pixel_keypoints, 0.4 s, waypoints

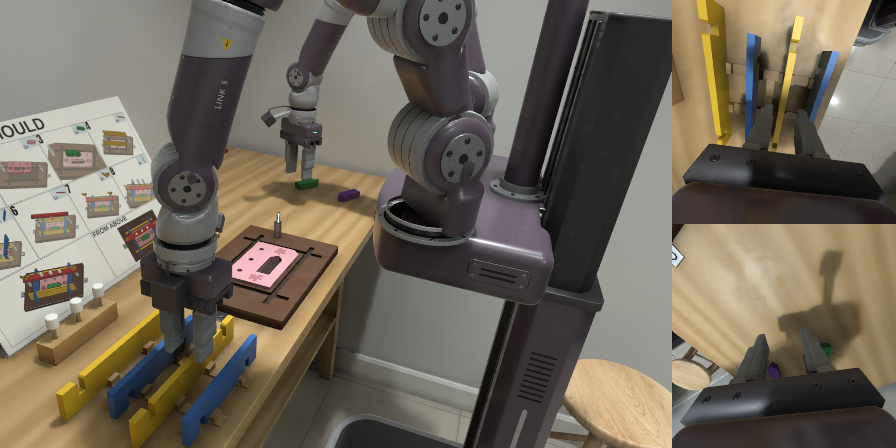R -90 -128 1200, -9 90 42, -71 -35 61, 46. L -184 150 623, -10 90 43, 94 23 -25, 32. Base. Camera 494, 9 -90 -43

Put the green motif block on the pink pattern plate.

R474340584478415580464403582 L351552500 B500500500
